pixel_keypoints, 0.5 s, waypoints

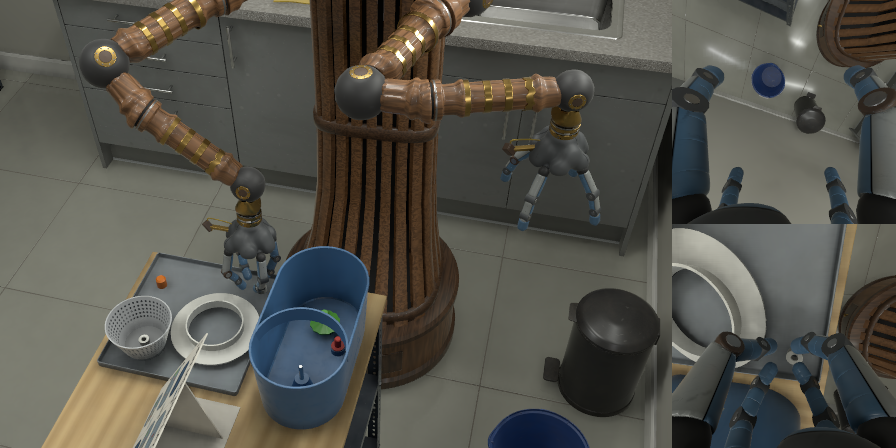R -209 140 2096, -2 82 57, 87 -27 42, 36, tips 0 -26 179, 26 0 179, 2 30 180, -26 0 179. L 470 -61 1850, 2 71 70, -77 -44 47, 195, tips 0 110 179, 110 0 179, 0 -110 179, -110 0 179. Base. Camera 1638, -3 -70 -71

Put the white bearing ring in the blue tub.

R418527492415582502432571498t500502499i499500500m499498499r500500500 L720395500669427500755489500 B500500500
